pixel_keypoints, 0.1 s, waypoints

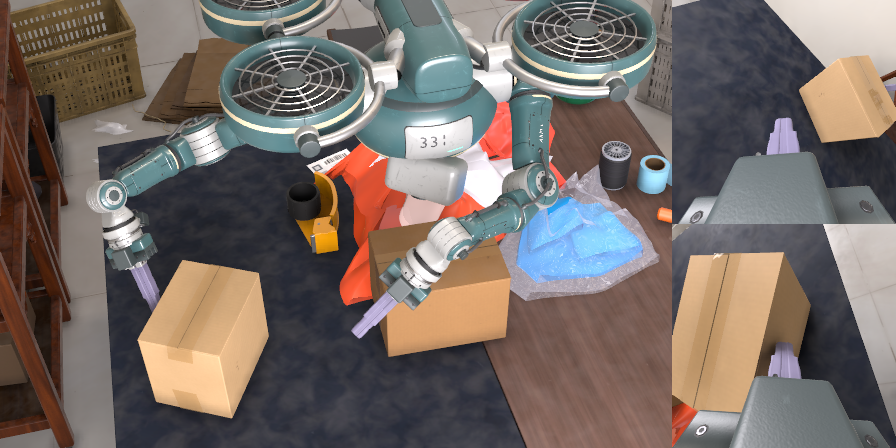R -333 155 1895, 36 90 25, -89 24 39, 0. L 42 182 1760, -64 69 34, -72 -70 7, 0. Camera 1539, -6 -73 -68

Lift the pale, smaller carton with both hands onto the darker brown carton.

R309540497338625497329627497 L569586500519649500527661500
